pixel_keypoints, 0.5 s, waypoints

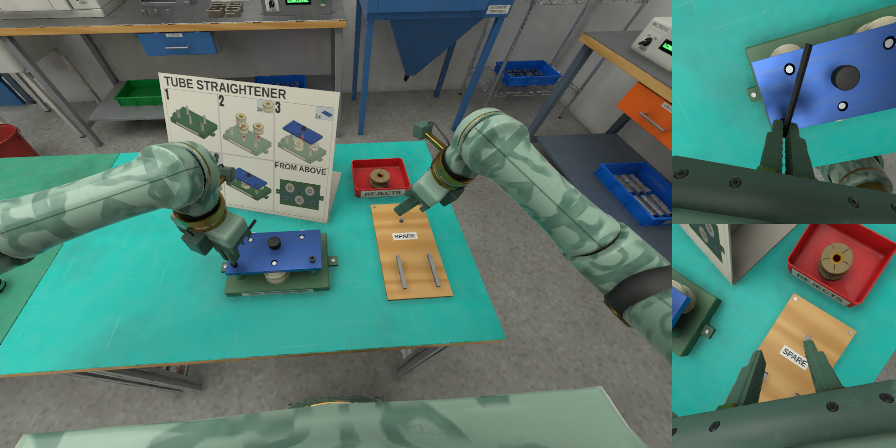R 150 -47 560, -30 32 90, 66 -61 44, 45. L -201 59 510, -1 59 81, 92 33 -23, 5. Base. Head -4 54. Camera 555, 0 -59 -81

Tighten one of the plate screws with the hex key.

L370487502414557488376533515 B500500500
